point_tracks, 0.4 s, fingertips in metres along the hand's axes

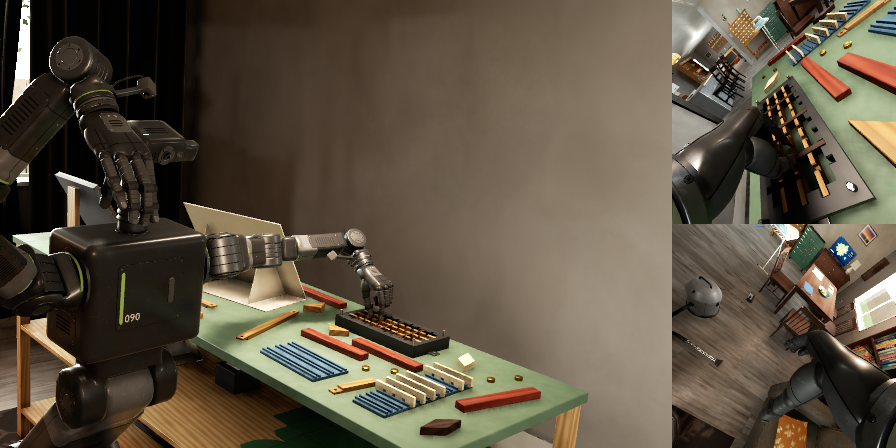R -302 -23 1105, -7 98 19, 73 18 -66, 96, tips 15 -12 123, 21 106 124, 4 106 125, -13 107 122, -28 104 102. L 113 258 2196, 3 100 8, -68 -4 73, 8, tips 15 -30 124, 15 -63 126, 6 -43 75, -10 -40 66, -21 -39 60. Base. Camera 1572, 7 -98 -19
0: (127.8, 123.5, 1.082)
1: (104.6, 200.3, 1.143)
2: (149.0, 213.9, 1.067)
3 thumb: (0.015, -0.012, 0.123)
4 index: (0.021, 0.106, 0.124)
5 middle: (0.004, 0.106, 0.125)
6 ring: (-0.013, 0.107, 0.122)
7 little: (-0.028, 0.104, 0.102)
10: (373.3, 271.3, 2.186)
11: (370.7, 312.0, 2.207)
12: (377.8, 313.3, 2.186)
13 thumb: (0.015, -0.030, 0.124)
14 index: (0.015, -0.063, 0.126)
15 middle: (0.006, -0.043, 0.075)
16 ring: (-0.010, -0.040, 0.066)
17 little: (-0.021, -0.039, 0.060)
base: (0.000, 0.000, 0.000)

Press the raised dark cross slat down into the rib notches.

0: (129.4, 123.0, 1.083)
1: (106.2, 199.7, 1.144)
2: (150.6, 213.3, 1.068)
10: (375.5, 256.4, 2.170)
11: (372.9, 297.7, 2.190)
12: (379.7, 298.8, 2.169)
13 thumb: (0.015, -0.031, 0.124)
16 ring: (-0.010, -0.041, 0.065)
17 little: (-0.021, -0.039, 0.059)
base: (0.000, 0.000, -0.001)
